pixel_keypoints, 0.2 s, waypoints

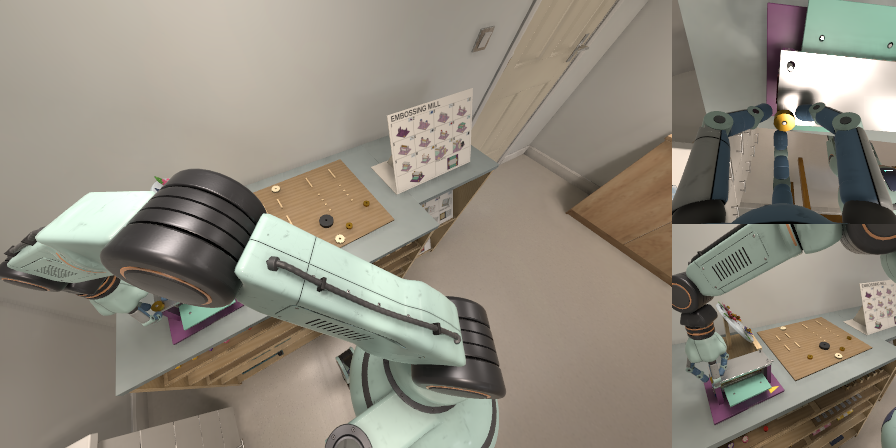R -444 201 553, 0 57 82, 99 -11 7, 31, tips 0 -24 146, 19 12 145, -22 8 146. Base. Camera 691, 0 -57 -82

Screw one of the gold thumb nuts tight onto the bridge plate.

R281596501308623500332618501t500498500i507502502m500505501 B500500500
